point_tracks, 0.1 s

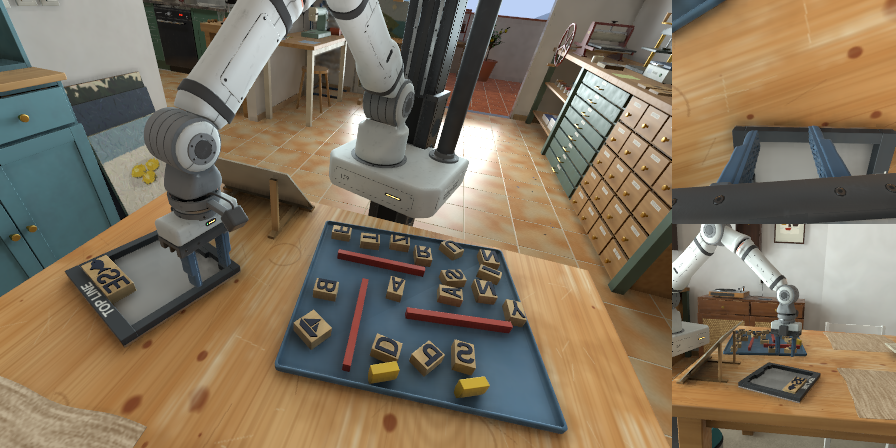R -212 74 534, -8 81 59, -52 47 -72, 50. Base. Camera 460, 8 -80 -59
0: (196.9, 207.6, 0.464)
1: (225.1, 255.9, 0.559)
2: (191.6, 279.4, 0.509)
base: (0.000, 0.000, 0.000)

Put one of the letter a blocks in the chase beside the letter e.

0: (238.3, 208.5, 0.471)
1: (258.6, 255.9, 0.566)
2: (229.9, 279.6, 0.515)
